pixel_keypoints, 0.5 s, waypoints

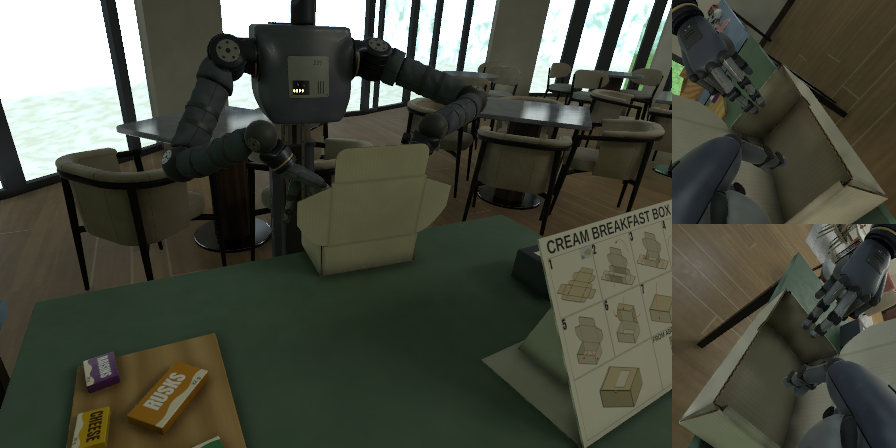R -61 -18 1000, 5 97 22, 95 -11 29, 96, tips 15 -13 123, 23 106 124, 6 106 125, -10 40 67, -21 39 60. L 155 -46 1075, 5 97 22, 93 -13 35, 96, tips 15 12 123, 24 -101 126, 6 -106 125, -10 -40 66, -22 -39 60. Base. Camera 1311, 3 -90 -44

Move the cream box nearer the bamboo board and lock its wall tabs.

R470423506454501509493493504t500513501i500488501m500491500r500500500l499499501 L557411507575477505540483508t500488501i500505500m500509500r500500501l500500500 B500500500
